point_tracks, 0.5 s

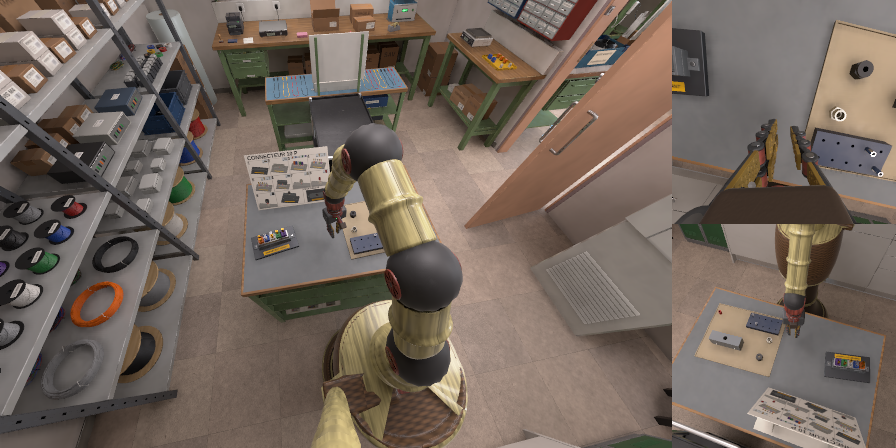R -7 35 1061, -1 54 84, 89 -38 25, 20. Base. Camera 1028, 0 -53 -85
0: (333.5, 216.1, 0.960)
1: (329.7, 232.0, 1.056)
2: (337.3, 228.6, 1.066)
base: (0.000, 0.000, 0.000)

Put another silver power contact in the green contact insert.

0: (368.3, 214.9, 0.968)
1: (361.6, 230.9, 1.064)
2: (368.8, 227.5, 1.074)
